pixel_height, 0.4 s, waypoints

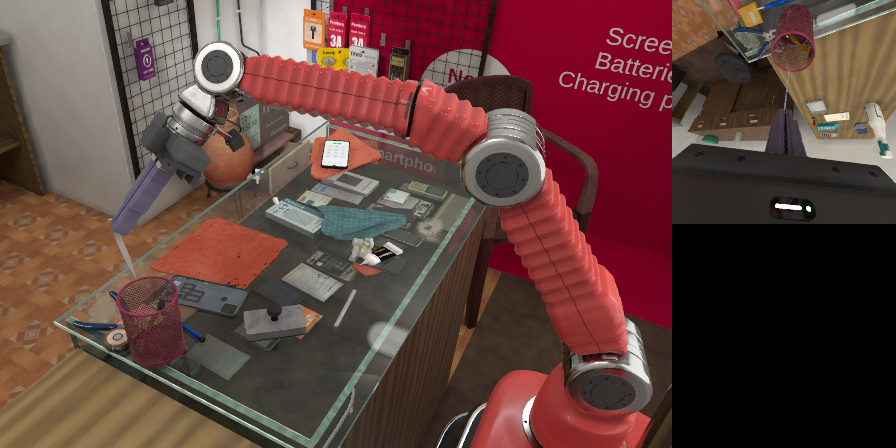R -301 502 695, -57 74 -34, 52 1 -85, 2. Camera 772, 2 58 82, 100 -4 0

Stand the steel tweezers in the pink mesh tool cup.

R131275170499500500498
